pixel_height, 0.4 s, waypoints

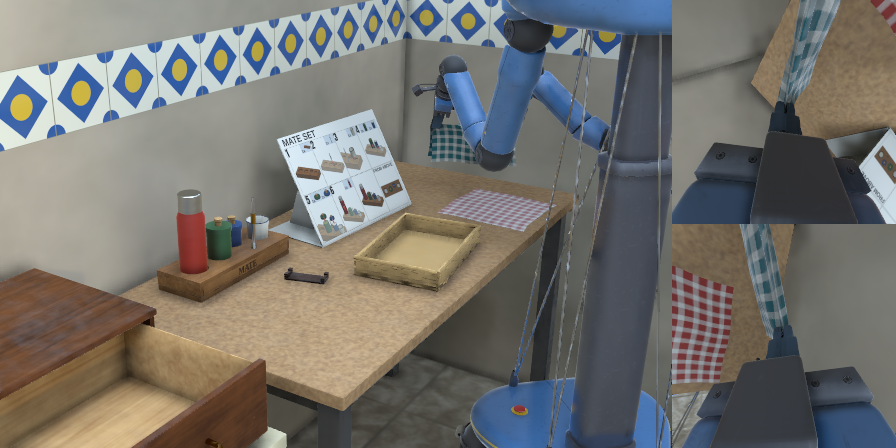R 525 670 2567, -13 86 50, 11 -49 87, 2. L 311 667 2593, -12 86 50, -11 49 -86, 2. Base. Camera 866, 0 36 93, 100 0 0

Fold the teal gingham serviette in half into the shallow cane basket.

R533115231525482487498 L463116234524481486501 B500500500
